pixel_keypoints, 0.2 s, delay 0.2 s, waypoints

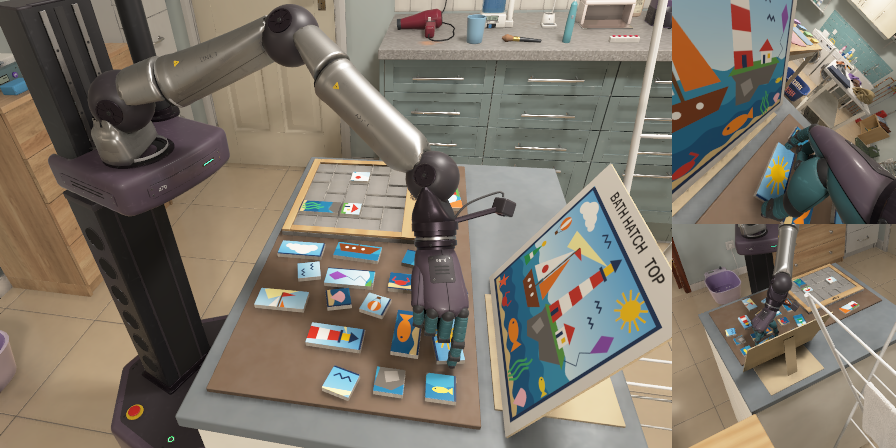R 165 166 704, 5 81 58, 0 58 -81, 55, tips 15 -2 124, 15 93 125, 6 44 69, -10 40 61, -21 40 55. Camera 579, -5 -81 -58

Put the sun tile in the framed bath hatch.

R615552491605622484612668500t500519501i501480501m500500498r500500498l500500499
